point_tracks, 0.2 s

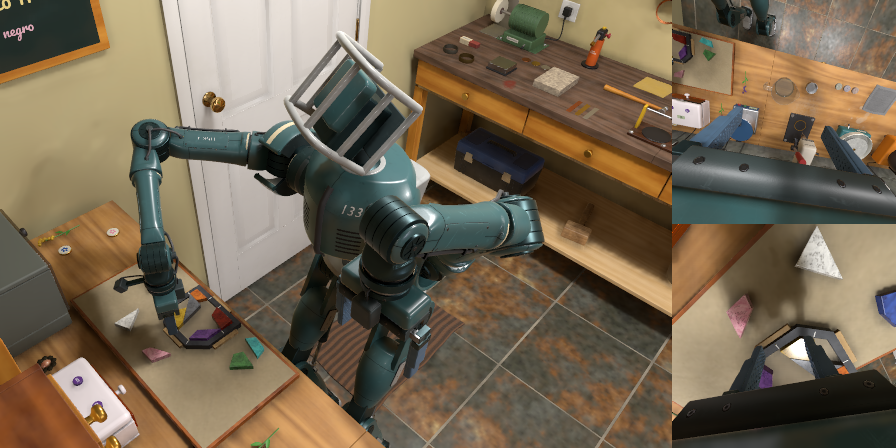R -391 225 1343, -5 73 68, -38 -64 67, 55. L 56 159 780, -4 73 68, 72 49 -49, 110. Base. Camera 1161, 4 -73 -68
0: (160.8, 284.8, 1.261)
1: (171.8, 330.6, 1.318)
2: (165.8, 306.7, 1.367)
10: (384.8, 281.2, 0.699)
11: (413.2, 369.0, 0.748)
12: (341.5, 312.3, 0.812)
base: (0.000, 0.000, 0.000)

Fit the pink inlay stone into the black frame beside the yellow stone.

0: (145.4, 302.2, 1.224)
1: (158.5, 348.4, 1.281)
2: (150.8, 323.8, 1.329)
10: (384.8, 281.7, 0.698)
11: (413.2, 369.5, 0.748)
12: (341.5, 312.7, 0.812)
